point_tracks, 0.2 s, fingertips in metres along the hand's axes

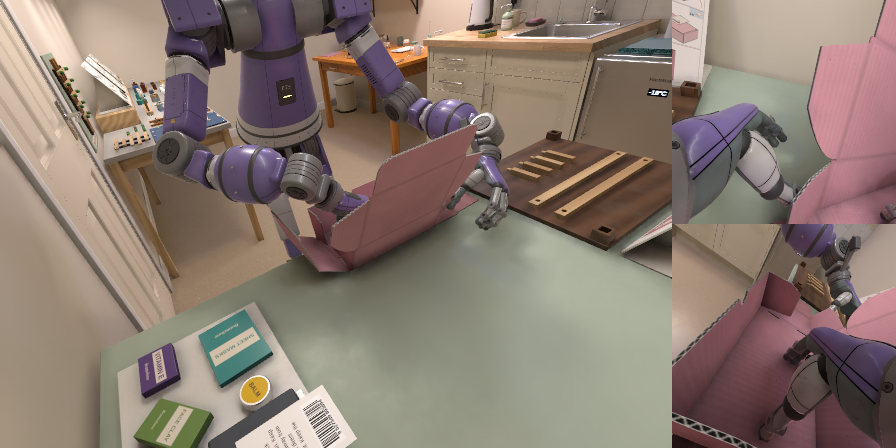R 57 27 781, 17 82 55, 90 -36 25, 94, tips 15 -8 124, 21 101 126, 4 102 125, -13 102 122. L 288 -26 746, -60 80 9, -49 -45 75, 67, tips 15 -6 125, 21 -88 126, 4 -88 125, -13 -89 122. Base. Camera 1261, -14 -82 -56
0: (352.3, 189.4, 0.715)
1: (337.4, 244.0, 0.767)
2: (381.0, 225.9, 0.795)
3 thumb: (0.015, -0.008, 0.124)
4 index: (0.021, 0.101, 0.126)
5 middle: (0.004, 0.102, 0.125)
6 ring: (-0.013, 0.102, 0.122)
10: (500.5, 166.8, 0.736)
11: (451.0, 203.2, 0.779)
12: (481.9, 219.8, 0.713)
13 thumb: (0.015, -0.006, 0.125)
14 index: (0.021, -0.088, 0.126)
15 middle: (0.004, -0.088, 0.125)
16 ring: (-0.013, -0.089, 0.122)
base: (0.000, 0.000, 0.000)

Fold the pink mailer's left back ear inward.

0: (352.6, 193.3, 0.722)
1: (339.2, 245.6, 0.775)
2: (376.8, 230.5, 0.803)
3 thumb: (0.014, -0.004, 0.125)
5 middle: (0.006, 0.097, 0.127)
6 ring: (-0.013, 0.101, 0.121)
10: (490.9, 167.0, 0.747)
11: (439.7, 199.0, 0.792)
12: (467.9, 217.3, 0.726)
13 thumb: (0.015, -0.005, 0.125)
15 middle: (0.004, -0.088, 0.126)
